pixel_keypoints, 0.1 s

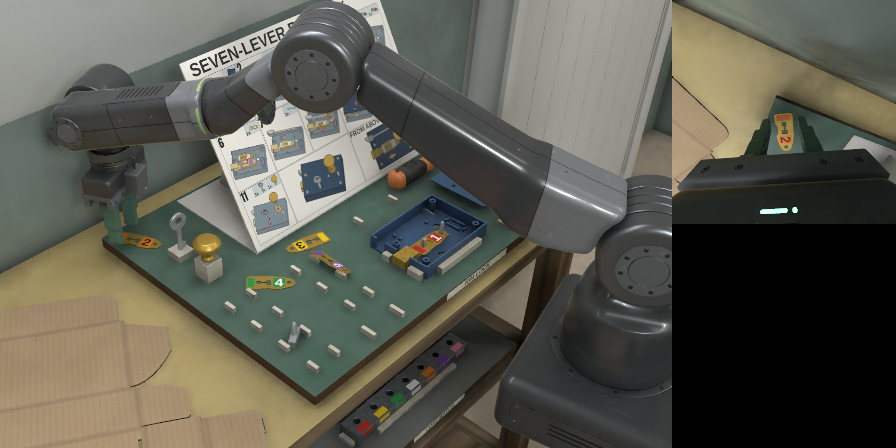R -324 4 1346, -2 79 61, 27 -58 76, 38. Base. Camera 1694, 2 -79 -61

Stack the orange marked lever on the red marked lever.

R278413505286516516292505494 B500500500
